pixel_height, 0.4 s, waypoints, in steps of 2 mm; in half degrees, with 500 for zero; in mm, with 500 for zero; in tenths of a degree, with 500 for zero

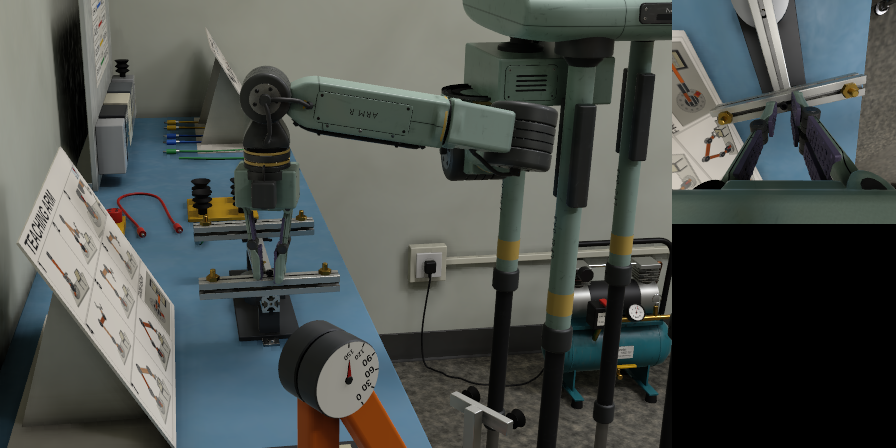R -92 489 1279, 0 100 0, 100 0 -7, 18. Base. Camera 1452, 0 32 95, 100 -1 0

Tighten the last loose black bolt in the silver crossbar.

R272264482500389500500 B500500500
